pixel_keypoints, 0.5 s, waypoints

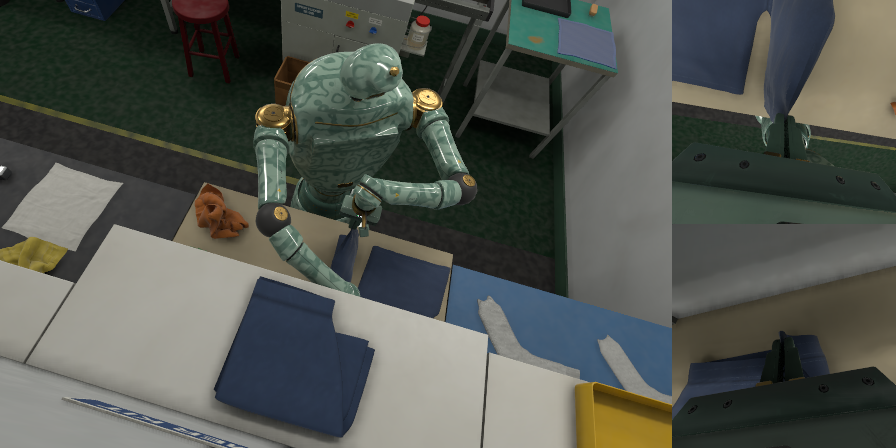R -27 401 1048, -26 95 17, -96 -27 3, 4. L 54 2 1151, -18 42 89, -95 -31 -4, 3. Base. Camera 1198, 10 -45 -89

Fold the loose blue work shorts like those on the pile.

R501652500493711500487708500 L525473500512497500521502500 B545570502
